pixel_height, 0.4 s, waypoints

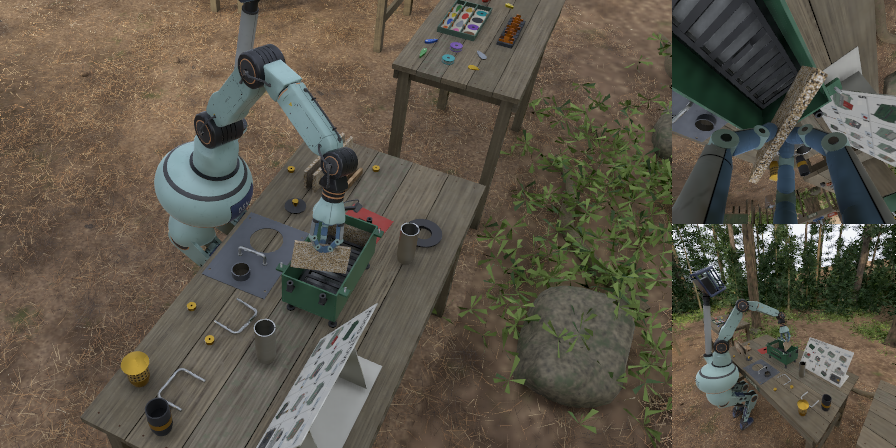R 24 1325 1205, -14 94 -32, 0 -32 -95, 5, tips 0 -17 145, 7 5 143, -3 5 145. Base. Camera 1575, 3 71 70, 100 -5 0

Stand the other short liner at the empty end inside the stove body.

R319257217499519494522t500529481i473483477m527479472 B500500500
